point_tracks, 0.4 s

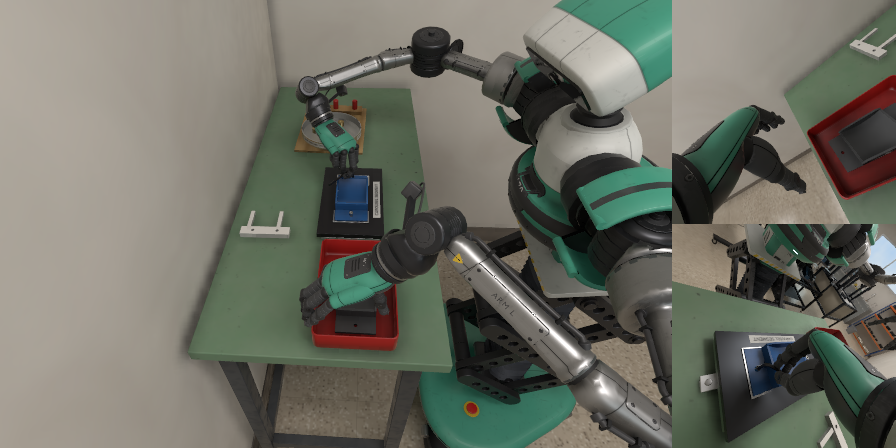R 25 -137 1019, 6 78 63, 71 41 -57, 0, tips 15 40 124, 24 54 126, 6 55 125, -10 43 56, -22 42 51. L 18 129 615, 1 71 70, 100 5 -7, 96, tips 15 10 124, 21 -102 125, 4 -104 125, -12 -104 121, -28 -102 104. Base. Camera 695, -2 -71 -71
0: (342.6, 127.6, 0.944)
1: (341.9, 169.2, 1.025)
2: (347.4, 171.7, 1.014)
3: (0.015, 0.040, 0.124)
4: (0.024, 0.054, 0.126)
5: (0.006, 0.055, 0.125)
6: (-0.010, 0.043, 0.056)
7: (-0.022, 0.042, 0.051)
10: (347.0, 255.7, 0.531)
11: (383.6, 307.7, 0.611)
12: (309.8, 303.3, 0.619)
13: (0.015, 0.010, 0.124)
14: (0.021, -0.102, 0.125)
15: (0.004, -0.104, 0.125)
16: (-0.012, -0.104, 0.121)
17: (-0.028, -0.102, 0.104)
base: (0.000, 0.000, 0.000)

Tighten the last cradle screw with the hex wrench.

0: (341.3, 126.1, 0.950)
1: (340.3, 167.6, 1.031)
2: (345.0, 170.6, 1.018)
3: (0.018, 0.055, 0.118)
4: (0.021, 0.044, 0.122)
5: (0.006, 0.044, 0.119)
7: (-0.022, 0.042, 0.052)
10: (346.6, 255.3, 0.531)
11: (383.3, 307.4, 0.612)
12: (309.5, 303.0, 0.619)
13: (0.015, 0.011, 0.124)
14: (0.021, -0.103, 0.126)
15: (0.004, -0.103, 0.126)
17: (-0.028, -0.103, 0.103)
